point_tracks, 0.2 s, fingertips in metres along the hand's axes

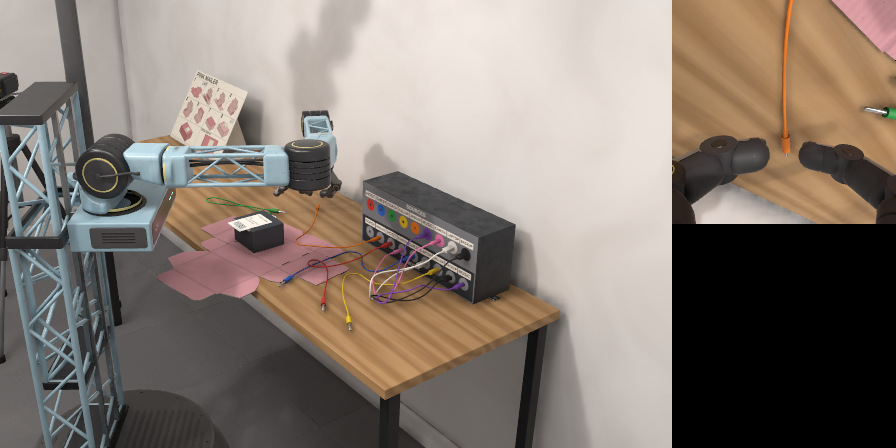R -64 -95 2649, -1 76 65, -98 -13 14, 22, tips 0 -24 158, 30 125 157, 0 22 160, -30 124 157. Base. Camera 1112, 0 -91 -42
0: (315.0, 164.3, 2.571)
1: (321.6, 194.7, 2.646)
2: (309.0, 193.1, 2.652)
3 thumb: (0.000, -0.024, 0.158)
4 index: (0.030, 0.125, 0.157)
5 middle: (0.000, 0.022, 0.160)
6 ring: (-0.030, 0.124, 0.157)
base: (0.000, 0.000, 0.000)

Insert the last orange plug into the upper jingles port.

0: (314.6, 162.7, 2.599)
1: (321.0, 192.6, 2.675)
2: (308.3, 191.5, 2.679)
4 index: (0.030, 0.125, 0.156)
